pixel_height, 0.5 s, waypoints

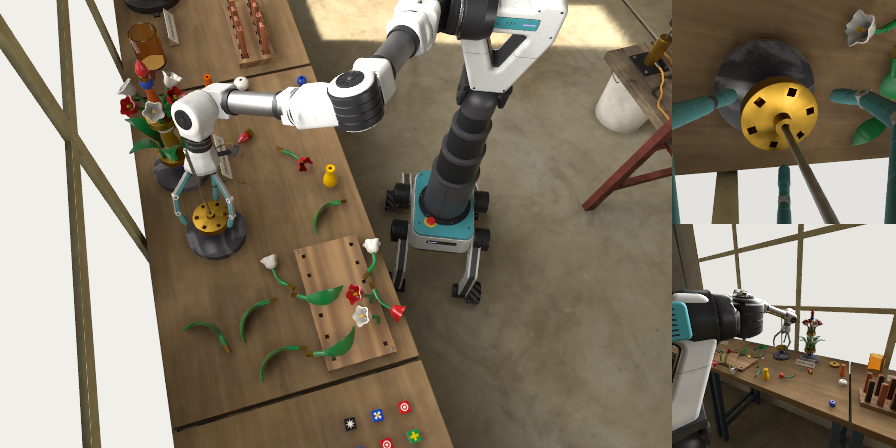R -311 1180 694, -3 95 -32, -6 -32 -95, 116, tips 0 -65 199, 55 32 200, -55 32 200. Base. Camera 1289, 1 87 49, 100 -1 0

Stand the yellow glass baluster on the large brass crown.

R208203135500500500501t500500500i500500500m500500500 B500500500
